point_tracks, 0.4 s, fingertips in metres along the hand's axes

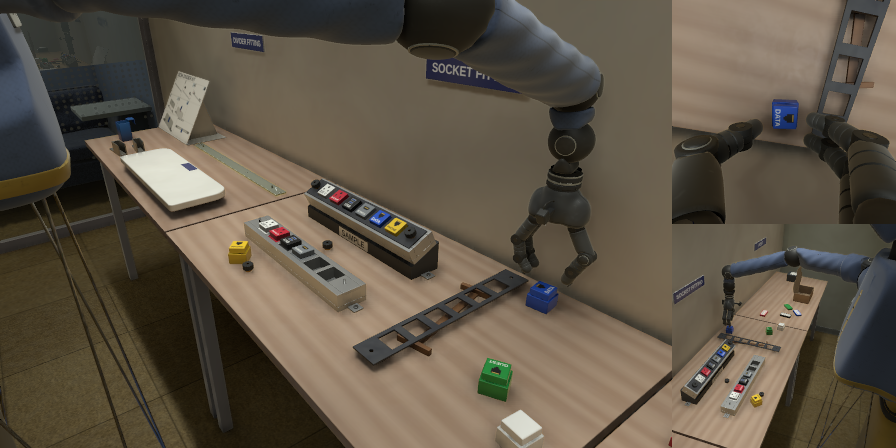R 427 89 995, 3 90 44, -66 -31 69, 56, tips 0 -40 176, 15 38 178, -15 38 178. Base. Camera 1396, -4 -90 -43
0: (557.2, 213.0, 0.943)
1: (566.1, 274.3, 0.969)
2: (530.1, 260.5, 1.021)
3 thumb: (0.000, -0.040, 0.176)
4 index: (0.015, 0.038, 0.178)
5 middle: (-0.015, 0.038, 0.178)
base: (0.000, 0.000, 0.000)

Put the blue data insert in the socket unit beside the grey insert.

0: (557.1, 213.4, 0.944)
1: (565.0, 274.2, 0.971)
2: (531.2, 261.3, 1.020)
3 thumb: (0.000, -0.037, 0.176)
4 index: (0.015, 0.034, 0.178)
5 middle: (-0.015, 0.035, 0.178)
